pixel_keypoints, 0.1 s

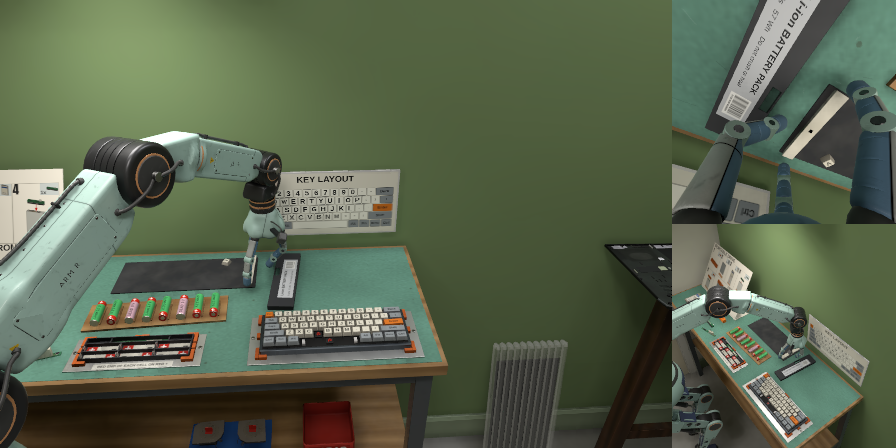R -168 94 1200, -1 87 50, -100 2 -6, 95, tips 0 -5 144, 69 40 147, -71 40 147. Base. Camera 716, 1 -86 -50

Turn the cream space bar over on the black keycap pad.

R427495502456558502406560502t500500500i501501499m500500500
